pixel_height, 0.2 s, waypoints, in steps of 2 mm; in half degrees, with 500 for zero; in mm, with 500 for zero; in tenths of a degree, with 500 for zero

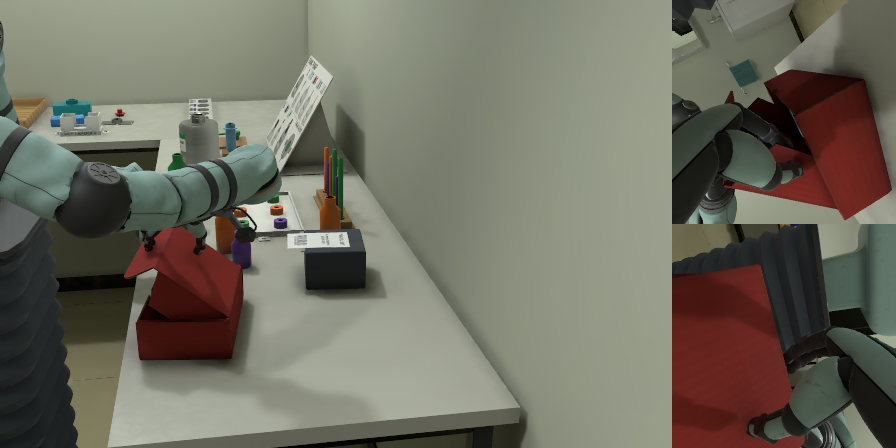R -259 463 1170, -25 85 47, -97 -19 -17, 61, tips 12 3 104, 17 78 105, 4 75 106. L -261 516 1263, 88 41 -25, 28 0 96, 0, tips 13 -33 104, 18 -46 105, 3 -45 105. Base. Camera 1383, 0 34 94, 100 0 0

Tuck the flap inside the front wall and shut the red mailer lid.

R174247459500501499499t500500500i502496500m500500500 L185255434500500500502t500501500i500499500m500499500 B500500500
